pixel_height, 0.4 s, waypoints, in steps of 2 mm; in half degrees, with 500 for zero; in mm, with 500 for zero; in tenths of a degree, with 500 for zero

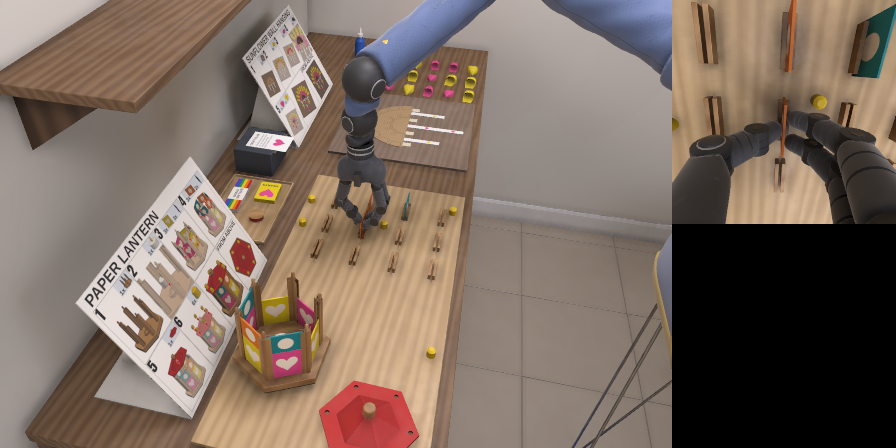R 76 886 1089, 7 100 -2, 97 -8 -24, 4, tips 0 -14 176, 15 13 178, -15 11 178. Base. Camera 1742, 1 64 77, 100 -1 0

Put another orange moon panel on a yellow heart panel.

R363214431500500500496t500502500i500495500m500497499 B500500500
